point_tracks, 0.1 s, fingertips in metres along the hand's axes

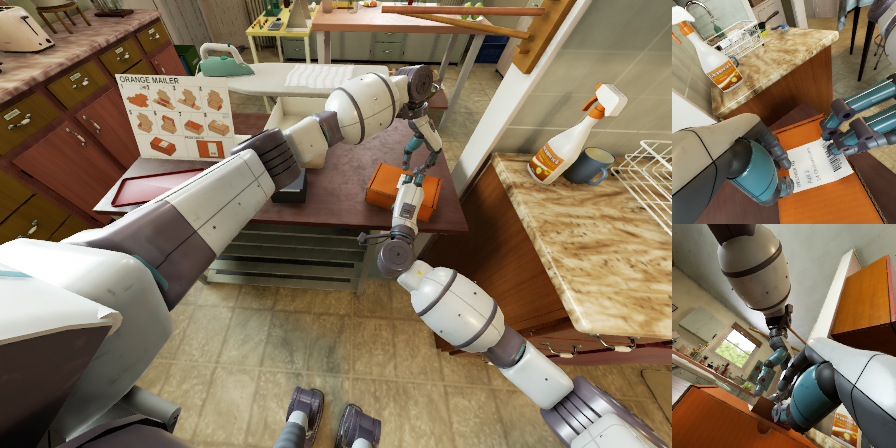R 227 -111 698, 34 -43 84, 20 -83 -51, 21, tips 22 36 154, 29 78 154, 5 78 154. L 258 -192 763, -23 60 76, -95 -30 -4, 17, tips 21 -42 153, 30 -74 155, 5 -83 158. Base. Head 18 55. Camera 625, 0 -57 -82
0: (404.8, 201.0, 0.598)
1: (405.3, 193.4, 0.709)
2: (410.1, 181.3, 0.688)
3 thumb: (0.022, 0.036, 0.154)
4 index: (0.029, 0.078, 0.154)
5 middle: (0.005, 0.078, 0.154)
10: (430.3, 134.8, 0.672)
11: (405.8, 165.0, 0.763)
12: (415.9, 168.4, 0.764)
13 thumb: (0.021, -0.042, 0.153)
14 index: (0.030, -0.074, 0.155)
15 middle: (0.005, -0.083, 0.158)
base: (0.000, 0.000, 0.000)
head: (0.316, 0.959)

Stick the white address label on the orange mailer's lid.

0: (405.2, 199.9, 0.604)
1: (405.7, 192.6, 0.715)
2: (410.5, 180.6, 0.694)
3 thumb: (0.021, 0.036, 0.153)
10: (430.0, 135.2, 0.673)
11: (406.1, 165.5, 0.764)
12: (415.2, 168.5, 0.765)
13 thumb: (0.021, -0.041, 0.153)
14 index: (0.029, -0.075, 0.155)
15 middle: (0.006, -0.076, 0.155)
